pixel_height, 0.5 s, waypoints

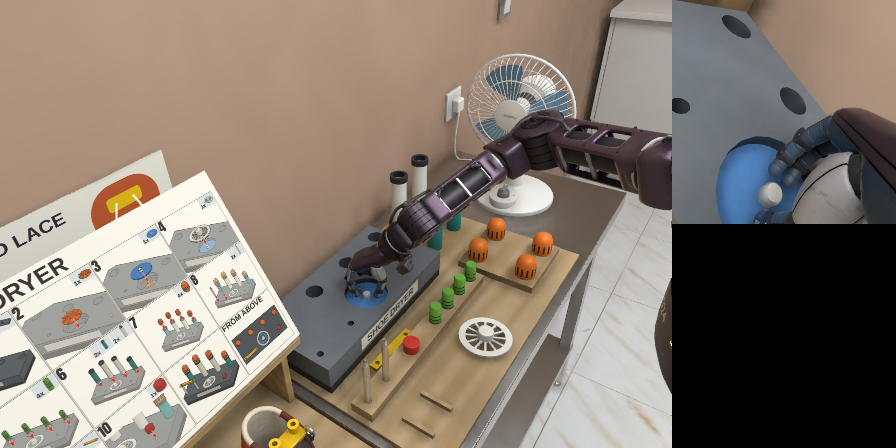R 5 715 784, -3 100 -2, -95 -2 31, 25, tips 12 19 104, 20 57 105, 5 56 105, -8 34 52, -18 33 46. Base. Camera 794, -4 57 82, 100 8 0

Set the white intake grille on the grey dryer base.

R365287090500499500496t500503500i500500500m500500500r500500504l501500503 B500500500
